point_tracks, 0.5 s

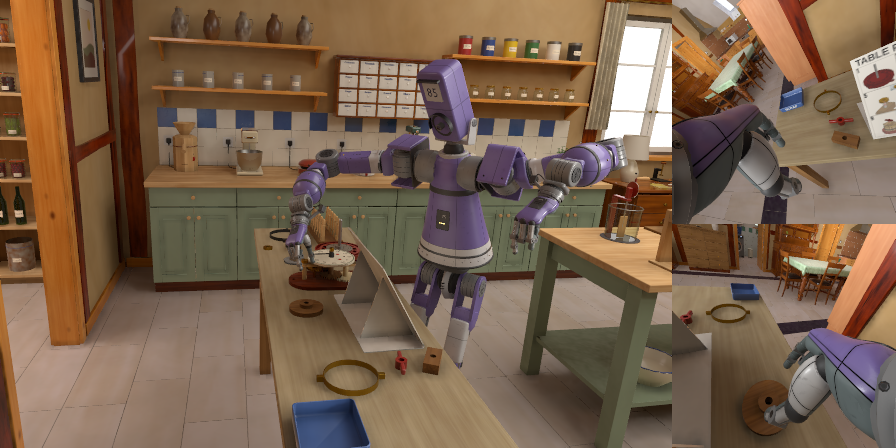R -102 135 1764, 30 95 9, -46 23 -86, 42, tips 15 7 124, 15 86 126, 7 44 74, -10 40 66. L 493 61 1350, -5 96 28, 81 -12 57, 34, tips 15 -13 124, 15 -80 125, 7 -44 74, -10 -40 66. Base. Camera 779, 5 -96 -27
0: (294.4, 229.2, 1.753)
1: (309.7, 259.7, 1.790)
2: (300.6, 265.0, 1.737)
3: (0.015, 0.007, 0.124)
4: (0.015, 0.086, 0.126)
5: (0.007, 0.044, 0.074)
6: (-0.010, 0.040, 0.066)
10: (529.4, 201.9, 1.317)
11: (528.6, 244.7, 1.365)
12: (516.3, 247.8, 1.335)
13: (0.015, -0.013, 0.124)
14: (0.015, -0.080, 0.125)
15: (0.007, -0.044, 0.074)
16: (-0.010, -0.040, 0.066)
base: (0.000, 0.000, 0.000)

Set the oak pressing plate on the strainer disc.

0: (292.0, 256.4, 1.754)
1: (310.6, 285.6, 1.783)
2: (301.0, 291.6, 1.730)
10: (529.4, 202.1, 1.317)
11: (528.6, 244.9, 1.365)
12: (516.3, 247.9, 1.335)
14: (0.015, -0.081, 0.125)
16: (-0.010, -0.040, 0.065)
